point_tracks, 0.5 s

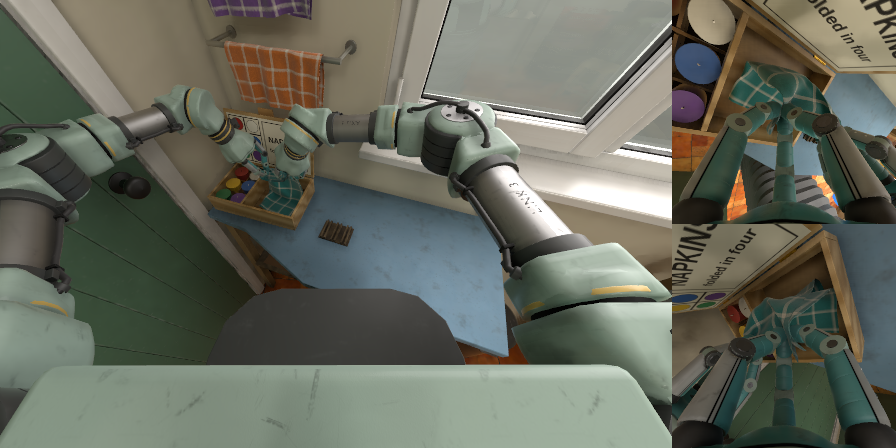R -149 -154 675, -36 17 92, 14 98 -12, 0, tips 0 -5 148, 10 7 148, -6 3 148. L -223 -168 692, 37 36 86, 65 -76 4, 0, tips 0 4 148, 8 -7 150, -7 -3 148. Base. Head 0 54. Camera 619, 0 -58 -82
0: (292.7, 154.1, 0.565)
1: (285.0, 168.9, 0.676)
2: (285.8, 175.2, 0.674)
3: (0.000, -0.005, 0.148)
4: (0.010, 0.007, 0.148)
5: (-0.006, 0.003, 0.148)
10: (233.7, 142.6, 0.590)
11: (265.1, 166.2, 0.693)
12: (260.9, 171.1, 0.692)
13: (0.000, 0.004, 0.148)
14: (0.008, -0.007, 0.150)
15: (-0.007, -0.003, 0.148)
base: (0.000, 0.000, 0.000)
head: (-0.002, 0.950)

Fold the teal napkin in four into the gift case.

0: (299.4, 160.5, 0.617)
1: (291.7, 168.6, 0.730)
2: (293.3, 180.5, 0.727)
3: (0.000, 0.016, 0.136)
4: (-0.015, -0.009, 0.131)
5: (0.018, -0.010, 0.130)
10: (245.2, 149.7, 0.641)
11: (275.3, 166.3, 0.746)
12: (267.5, 175.8, 0.746)
13: (0.000, -0.015, 0.136)
14: (-0.019, 0.011, 0.130)
15: (0.016, 0.009, 0.131)
